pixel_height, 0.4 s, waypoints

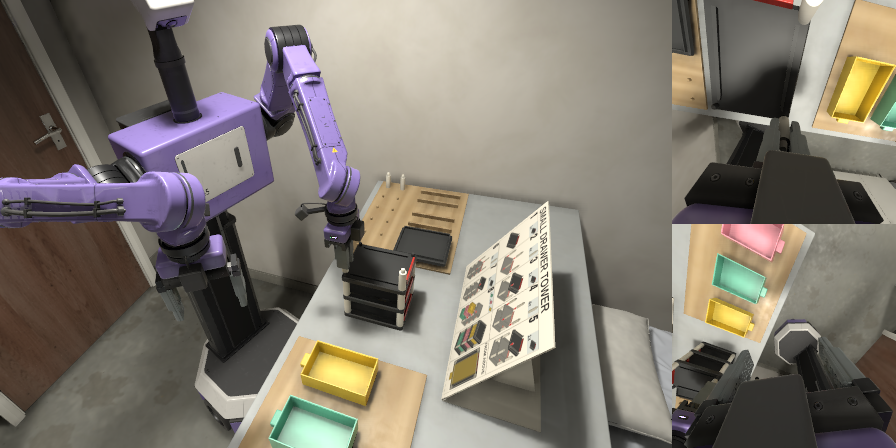R -244 494 432, 0 100 0, -97 0 -24, 94. L -21 625 660, 1 100 0, -37 0 -93, 16. Base. Camera 821, -4 62 79, 100 7 0

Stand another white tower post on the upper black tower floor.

R210302328 L344261191500500500484 B500500500
